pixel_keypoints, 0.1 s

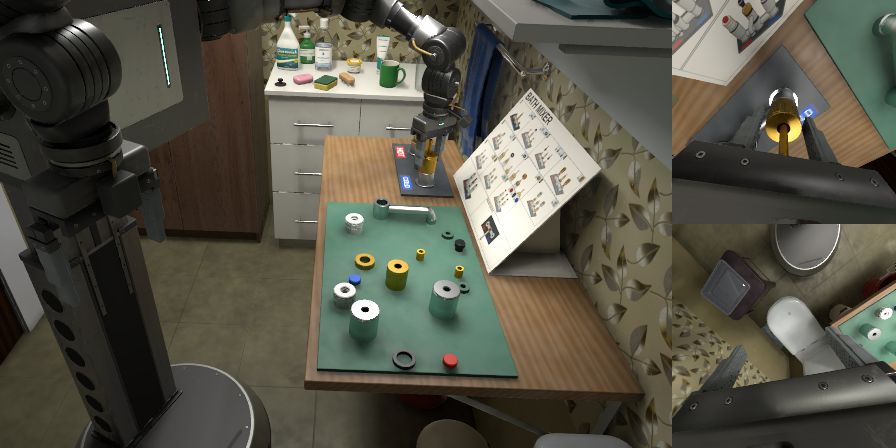R -241 39 537, -4 82 58, 44 -50 74, 110. L 243 -172 1290, -4 82 58, -83 30 -48, 54. Base. Camera 1561, 4 -82 -58

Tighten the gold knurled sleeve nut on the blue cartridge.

R253407500 L598337500580406500601396500 B500500500
